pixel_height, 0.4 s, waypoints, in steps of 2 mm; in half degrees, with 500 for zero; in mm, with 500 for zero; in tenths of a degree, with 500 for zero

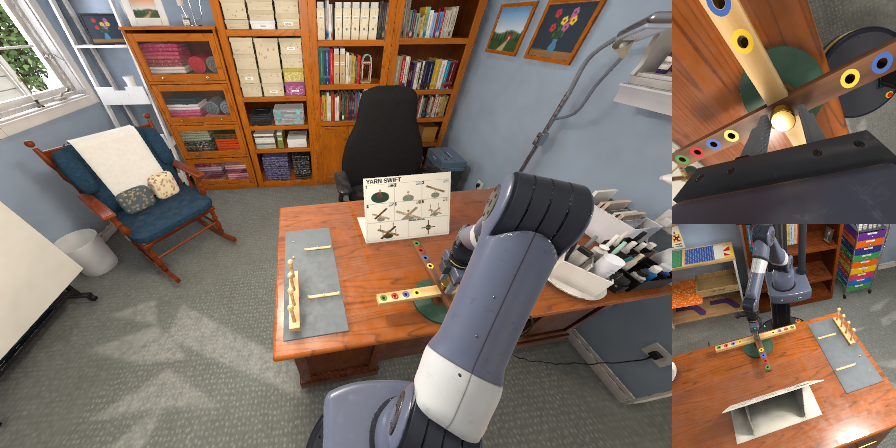R 378 669 433, -1 100 0, -3 0 -100, 41. Base. Camera 1544, 0 67 74, 100 0 0

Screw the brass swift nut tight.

R445283438501495500460 B499500500
